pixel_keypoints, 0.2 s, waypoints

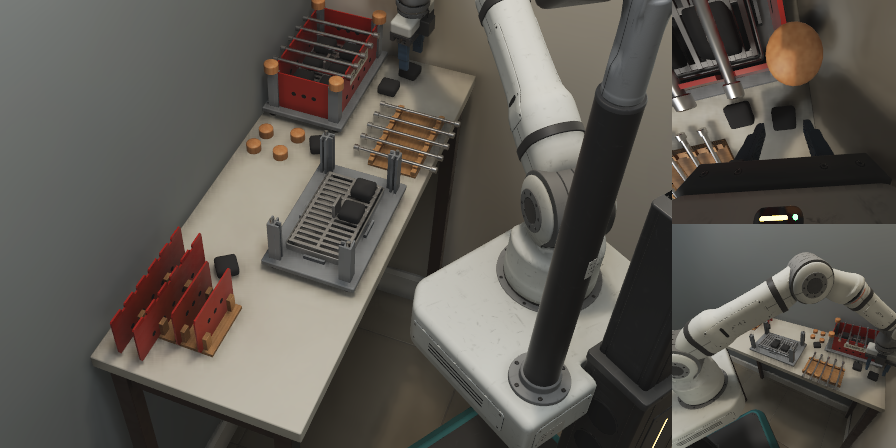R 159 -358 1985, 3 63 78, 50 -68 53, 54. Base. Camera 1271, 0 -68 -73

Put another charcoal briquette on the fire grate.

R575183502 B500500500
